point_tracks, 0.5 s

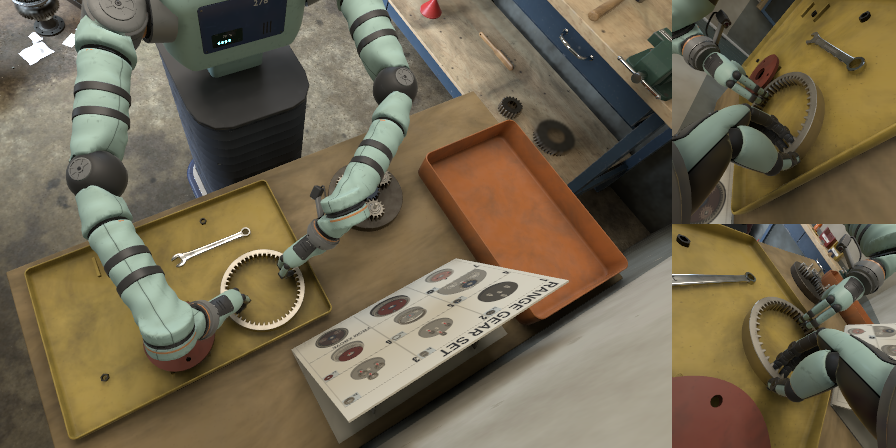R -208 172 851, -12 42 90, 77 -54 35, 9, tips 13 29 104, 20 50 106, 5 50 105. L -87 88 907, -12 42 90, 77 -53 35, 10, tips 13 -32 104, 20 -54 105, 5 -54 105. Base. Camera 890, 12 -42 -90
0: (222.4, 293.7, 0.743)
1: (223.4, 314.4, 0.846)
2: (235.7, 305.6, 0.856)
3: (0.013, 0.029, 0.104)
4: (0.020, 0.050, 0.106)
5: (0.005, 0.050, 0.105)
10: (295.9, 243.0, 0.799)
11: (299.5, 260.7, 0.912)
12: (288.1, 268.7, 0.901)
13: (0.013, -0.032, 0.104)
14: (0.020, -0.054, 0.105)
15: (0.005, -0.054, 0.105)
base: (0.000, 0.000, 0.000)

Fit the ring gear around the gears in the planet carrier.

0: (220.3, 288.3, 0.710)
1: (223.6, 309.1, 0.815)
2: (232.6, 302.8, 0.822)
3: (0.015, 0.052, 0.094)
4: (0.017, 0.036, 0.101)
5: (0.005, 0.039, 0.100)
10: (296.7, 235.6, 0.765)
11: (298.4, 256.3, 0.877)
12: (290.4, 261.8, 0.870)
13: (0.015, -0.053, 0.093)
14: (0.018, -0.043, 0.101)
15: (0.005, -0.043, 0.100)
